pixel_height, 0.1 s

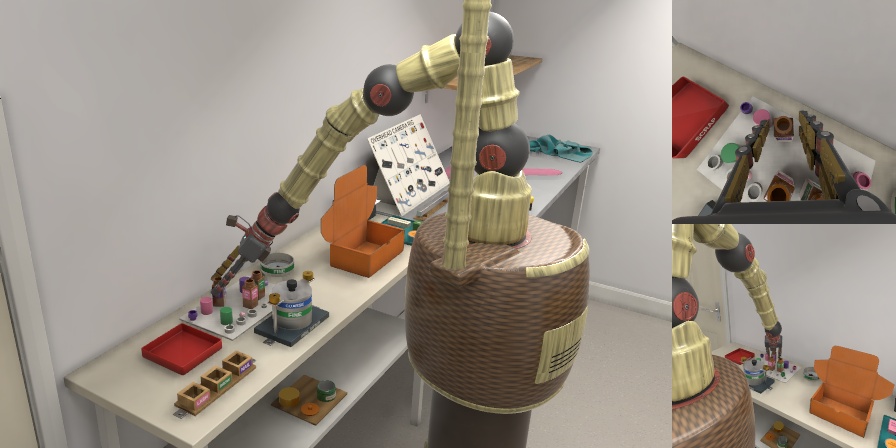R -295 844 1532, -62 79 0, 0 0 100, 49. Base. Camera 913, 1 40 92, 100 -1 0

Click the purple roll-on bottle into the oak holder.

R219284063500500500500 B500500500
